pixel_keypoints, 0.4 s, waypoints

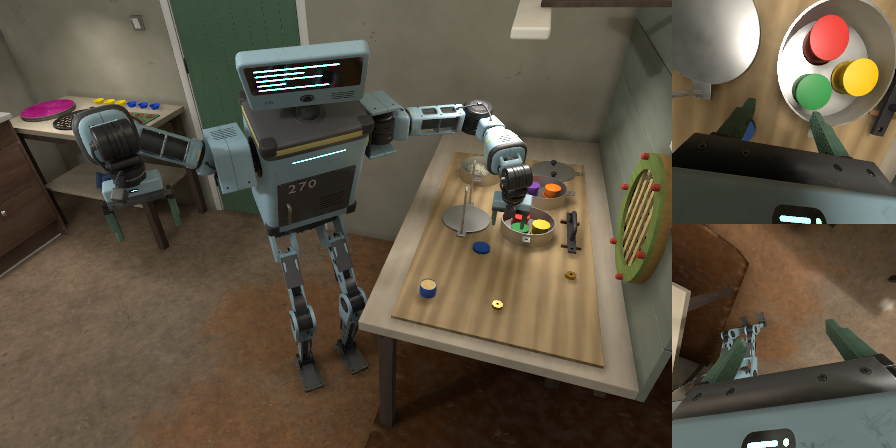R -411 7 975, 7 81 58, -92 28 -28, 110. L 564 -4 1454, 17 64 75, 93 16 -34, 76. Base. Camera 973, -7 -81 -58

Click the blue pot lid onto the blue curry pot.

R295433500 L655471483661505499633510473 B500500500
